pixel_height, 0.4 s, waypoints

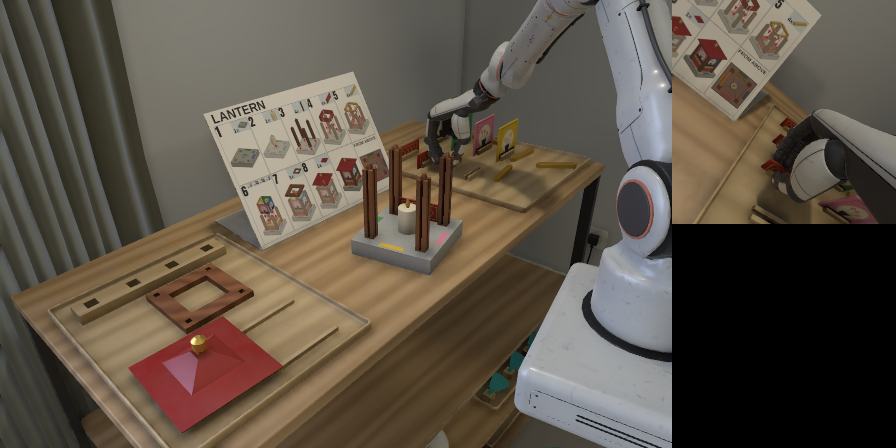R 252 539 1280, -2 100 7, -71 -6 70, 17, tips 21 47 176, 34 86 178, 9 85 178, -14 57 94, -30 55 84. Base. Camera 585, -3 49 87, 100 6 0

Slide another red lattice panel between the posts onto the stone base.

R445157047500500500485t501507500i500490499m500490499r500500500l501499499 B500500500
